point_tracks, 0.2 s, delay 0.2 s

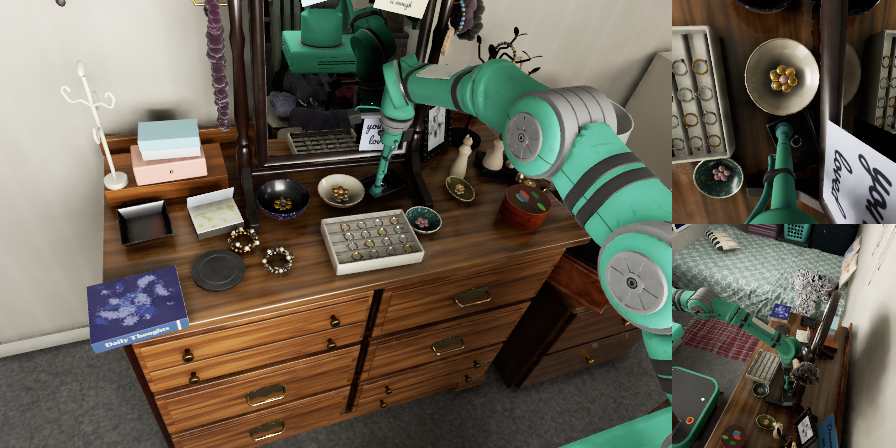R 96 -78 1124, -12 63 77, -36 -75 56, 0. Camera 739, 9 -70 -71
0: (384.8, 153.4, 1.032)
1: (376.6, 193.5, 1.119)
2: (373.2, 187.6, 1.130)

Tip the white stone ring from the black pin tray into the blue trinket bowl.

0: (384.5, 156.1, 1.036)
1: (376.2, 195.7, 1.123)
2: (372.9, 189.8, 1.134)
